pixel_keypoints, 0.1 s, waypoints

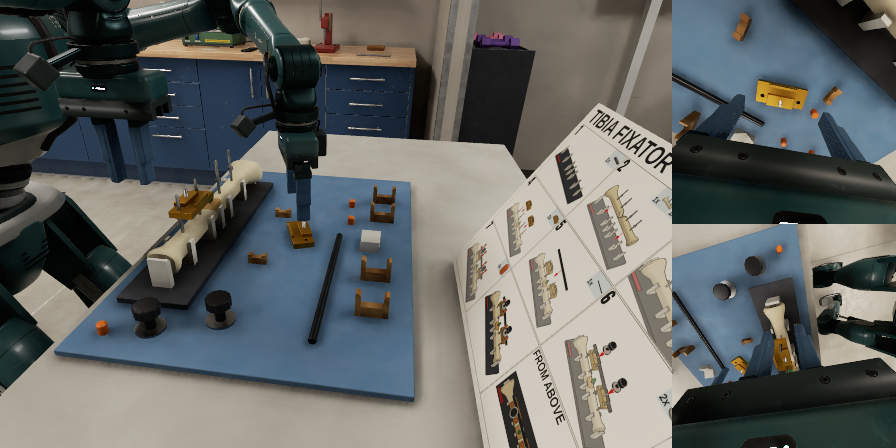R -255 -65 537, -2 88 48, -99 -8 12, 28. L -64 -42 718, -2 88 48, -24 -47 85, 97. Base. Camera 1225, 2 -88 -47

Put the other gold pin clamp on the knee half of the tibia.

R274272501314424500279420501 L460363501456447500468490500 B499500500
